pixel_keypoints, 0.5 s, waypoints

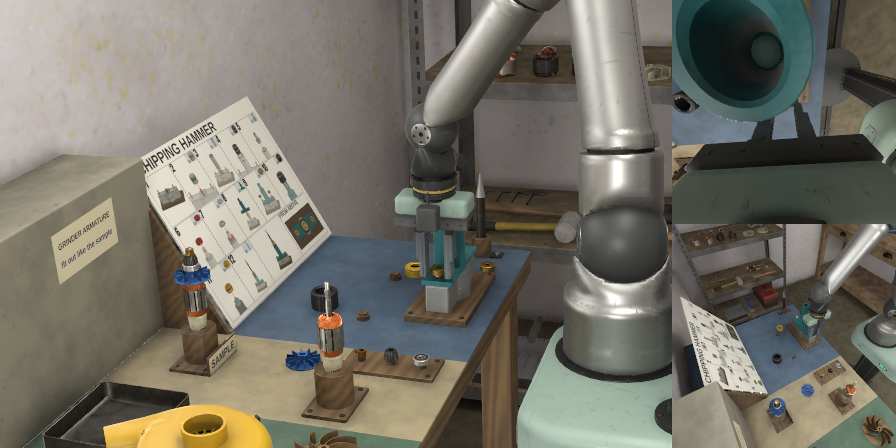R 154 68 1708, 6 93 35, 93 7 -36, 28. Camera 757, -7 -93 -35

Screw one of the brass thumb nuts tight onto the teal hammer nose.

R600445516587552516616555516
